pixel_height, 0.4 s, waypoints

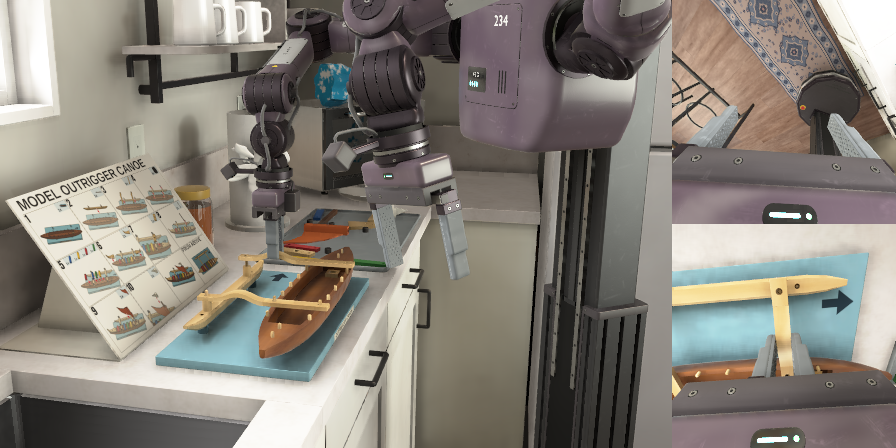R -112 387 1324, 0 100 1, 24 -1 97, 16. L 100 254 822, 21 98 -5, -52 16 84, 110. Base. Camera 487, 0 25 97, 100 0 0

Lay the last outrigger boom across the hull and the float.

R275256086500500500484 B500500500
